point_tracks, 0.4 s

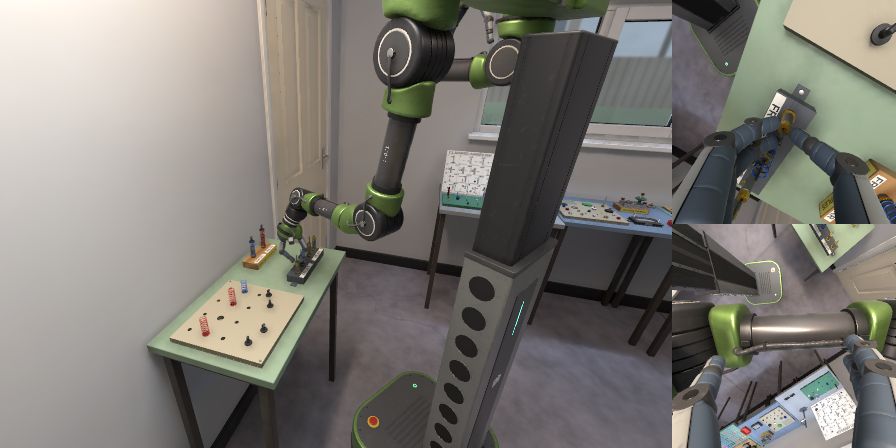R 402 -567 959, -2 90 43, -63 -35 70, 126, tips 0 -75 146, 12 74 147, -12 74 147. L -149 127 1166, 14 88 45, -98 17 -3, 11, tips 0 15 145, 12 -13 146, -12 -14 146. Base. Camera 1537, 2 -90 -43
0: (474.2, -9.2, 0.907)
1: (489.1, 36.8, 0.908)
2: (445.2, 40.1, 1.010)
3: (0.000, -0.075, 0.146)
4: (0.012, 0.074, 0.147)
5: (-0.012, 0.074, 0.147)
10: (288.5, 228.9, 1.112)
11: (291.1, 257.7, 1.165)
12: (299.3, 256.3, 1.166)
13: (0.000, 0.015, 0.145)
14: (0.012, -0.013, 0.146)
15: (-0.012, -0.014, 0.146)
base: (0.000, 0.000, 0.000)

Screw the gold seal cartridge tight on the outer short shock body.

0: (474.0, -9.2, 0.907)
1: (489.0, 36.9, 0.908)
2: (445.1, 40.1, 1.010)
10: (290.4, 229.4, 1.104)
11: (292.1, 258.1, 1.158)
12: (296.3, 254.7, 1.175)
13: (0.000, 0.011, 0.146)
14: (0.012, -0.010, 0.147)
15: (-0.012, -0.010, 0.147)
